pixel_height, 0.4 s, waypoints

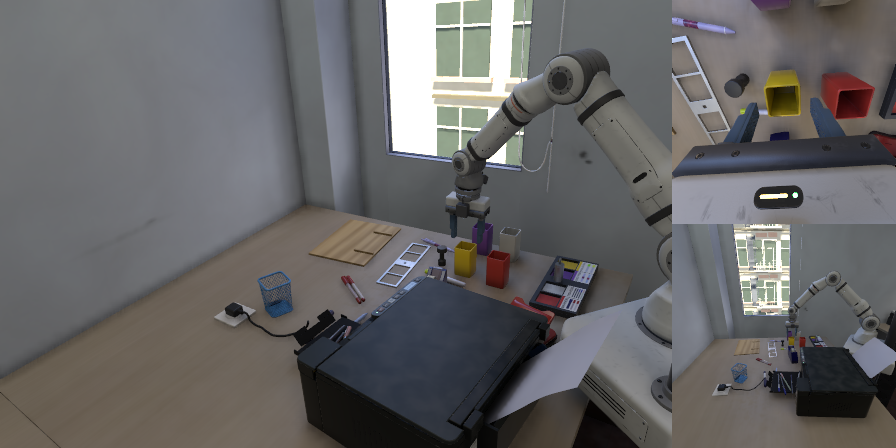R 311 663 1256, 0 100 1, 81 1 -59, 65. Base. Camera 785, -4 43 90, 100 9 0

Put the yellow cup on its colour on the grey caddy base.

R465249075500501499500 B500500500
